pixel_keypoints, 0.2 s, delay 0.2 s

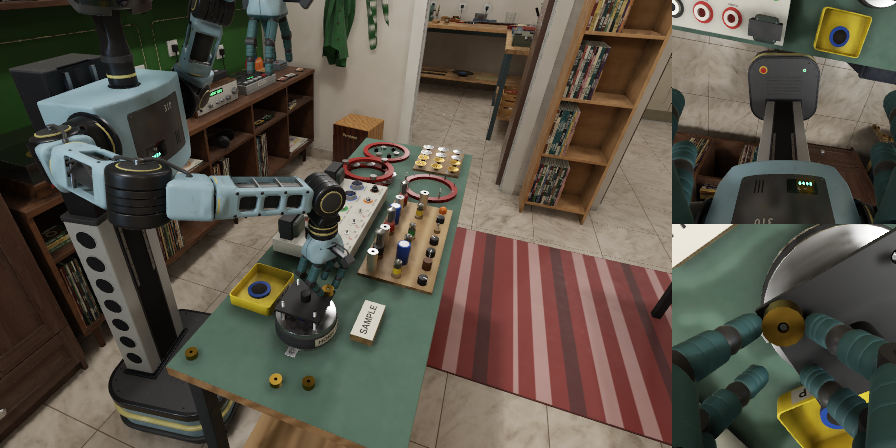R -29 128 844, -2 83 55, -77 33 -54, 23, tips 19 -19 131, 19 19 131, -19 18 131, -19 -18 131. L -134 -337 800, -3 83 56, -19 54 -82, 112, tips 19 66 131, 19 -66 131, -19 -66 131, -19 66 131. Base. Camera 680, 3 -83 -56

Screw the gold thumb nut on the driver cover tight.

R485519499489583493481590505t500523489i500466482m500466481r500534481 L431156500423266500444247500 B500500500
